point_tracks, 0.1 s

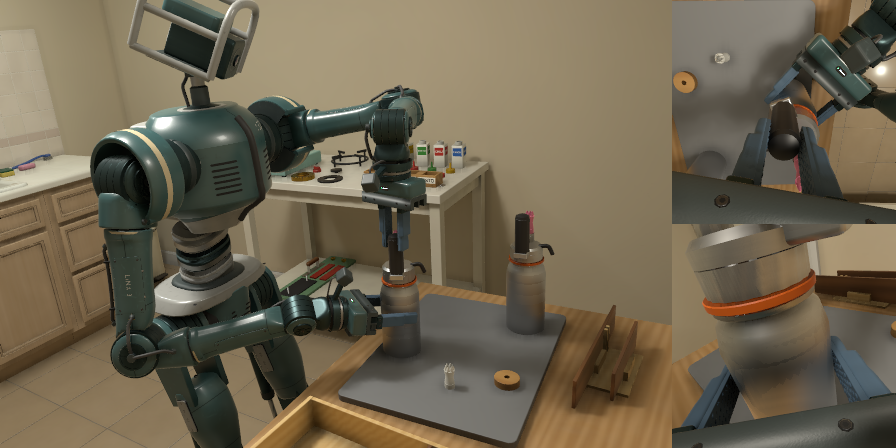R 130 167 1118, 96 -2 29, 28 28 -92, 74. L 108 32 1032, 7 95 32, -71 -18 68, 26. Base. Camera 631, -9 -94 -32
0: (343.2, 311.5, 1.083)
1: (392.1, 298.2, 1.161)
2: (410.8, 318.2, 1.075)
10: (391.9, 176.6, 0.994)
11: (384.6, 238.2, 1.048)
12: (404.3, 243.2, 1.017)
base: (0.000, 0.000, 0.000)

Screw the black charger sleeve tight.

0: (343.2, 311.9, 1.083)
1: (392.9, 299.4, 1.157)
2: (409.8, 317.7, 1.079)
10: (392.3, 176.9, 0.996)
11: (392.7, 239.4, 1.042)
12: (397.3, 242.8, 1.023)
